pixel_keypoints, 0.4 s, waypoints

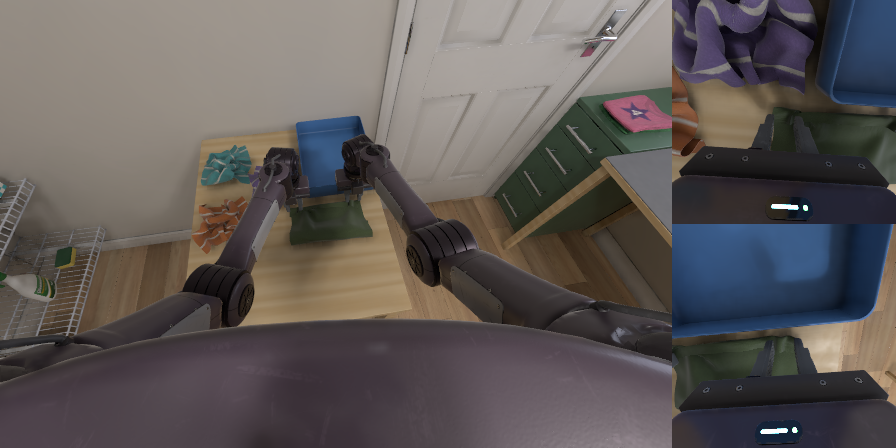R 55 -87 866, 0 48 88, 99 -13 7, 28. L -133 -55 850, 0 49 87, 99 -13 7, 28. Base. Camera 1509, 0 -49 -87

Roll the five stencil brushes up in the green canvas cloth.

R524417450 L446431452461466459445469458 B500500500
